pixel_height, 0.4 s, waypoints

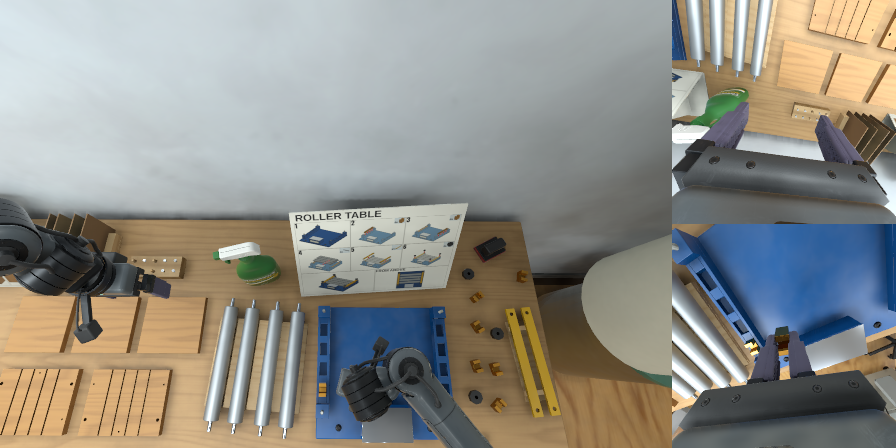R 52 833 -66, 0 100 -1, 96 0 -26, 17. L -390 652 114, 0 100 0, -100 0 0, 94. Base. Head 0 69. Camera 964, 0 93 36, 100 0 0

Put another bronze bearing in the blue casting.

R328372117500471501491 L138289312500500500500 B500500500
